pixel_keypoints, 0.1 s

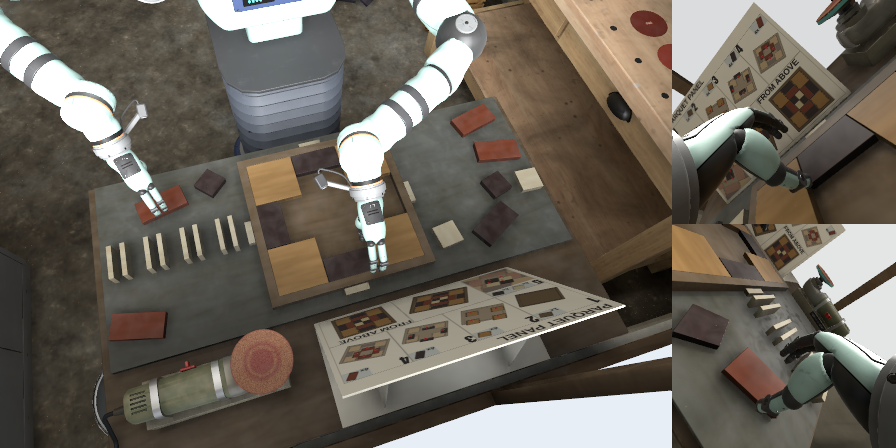R -372 -59 884, -3 41 91, 53 78 -34, 65, tips 13 1 105, 20 78 105, 6 78 105. L 64 54 839, 2 62 78, -32 -74 59, 64, tips 13 -1 104, 20 -78 105, 5 -77 105. Base. Camera 861, 3 -41 -91

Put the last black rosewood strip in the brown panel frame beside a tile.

R295408499311433498326477500t500500500i500500500m500500500 L570472507553502510574554513t500500500i500500500m500500500 B500500500
